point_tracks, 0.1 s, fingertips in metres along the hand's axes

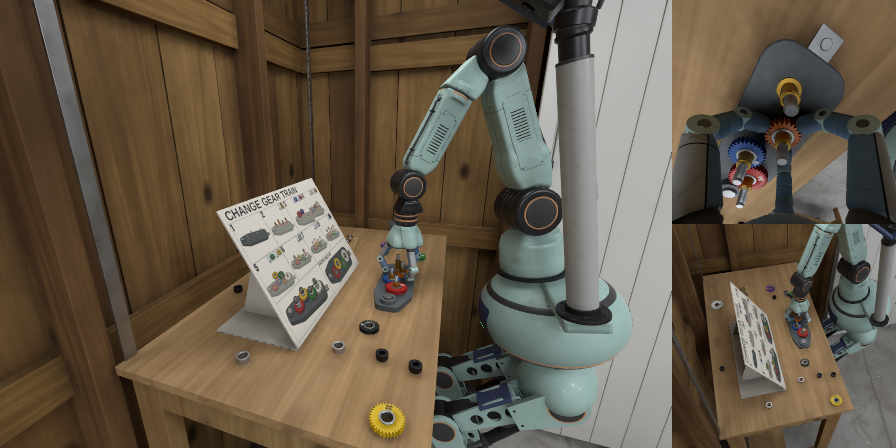R 182 141 861, 1 96 29, 95 9 -30, 33, tips 0 -25 132, 20 12 132, -22 13 132. Base. Camera 404, -2 -96 -29
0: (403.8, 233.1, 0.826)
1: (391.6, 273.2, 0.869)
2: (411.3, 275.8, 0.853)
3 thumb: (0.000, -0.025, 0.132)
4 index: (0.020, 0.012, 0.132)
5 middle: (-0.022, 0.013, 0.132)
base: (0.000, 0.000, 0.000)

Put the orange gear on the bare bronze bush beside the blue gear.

0: (403.9, 233.6, 0.826)
1: (394.4, 274.0, 0.867)
2: (408.5, 275.9, 0.855)
3 thumb: (0.000, -0.024, 0.131)
4 index: (0.019, 0.010, 0.131)
5 middle: (-0.021, 0.012, 0.131)
